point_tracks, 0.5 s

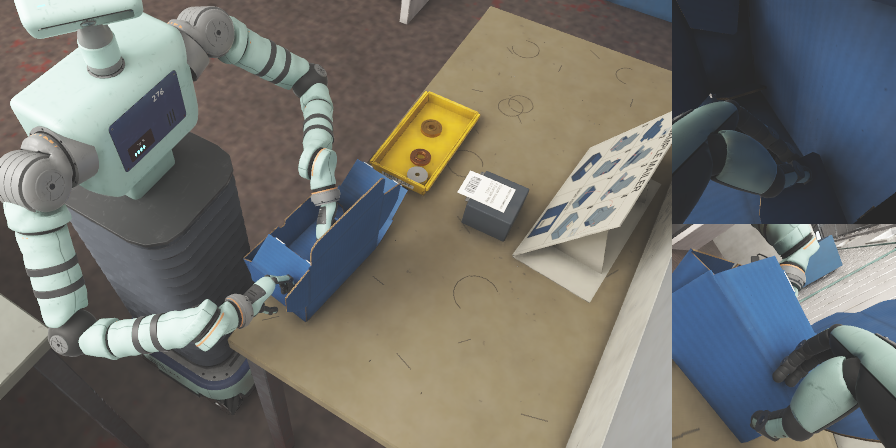R -114 153 1213, 44 34 83, 52 -85 7, 31, tips 13 13 104, 17 54 102, 3 61 102. L 24 56 1330, 68 63 38, 50 -77 39, 0, tips 17 -29 105, 17 -43 105, 4 -36 102. Base. Camera 2063, 0 -56 -83
0: (247.0, 282.3, 1.113)
1: (273.3, 308.0, 1.211)
2: (286.4, 286.6, 1.215)
3: (0.013, 0.013, 0.104)
4: (0.017, 0.054, 0.102)
5: (0.003, 0.061, 0.102)
10: (308.6, 213.7, 1.284)
11: (347.6, 244.2, 1.334)
12: (343.2, 251.2, 1.326)
13: (0.017, -0.029, 0.105)
14: (0.017, -0.043, 0.105)
15: (0.004, -0.036, 0.102)
base: (0.000, 0.000, 0.000)

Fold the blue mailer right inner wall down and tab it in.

0: (249.7, 276.1, 1.119)
1: (274.2, 308.0, 1.211)
2: (289.6, 284.8, 1.219)
3: (0.012, 0.015, 0.104)
4: (0.017, 0.064, 0.105)
5: (0.003, 0.065, 0.105)
10: (310.1, 213.9, 1.286)
11: (348.8, 244.5, 1.335)
12: (344.4, 251.4, 1.327)
13: (0.019, -0.071, 0.078)
14: (0.015, -0.016, 0.089)
15: (0.004, -0.031, 0.098)
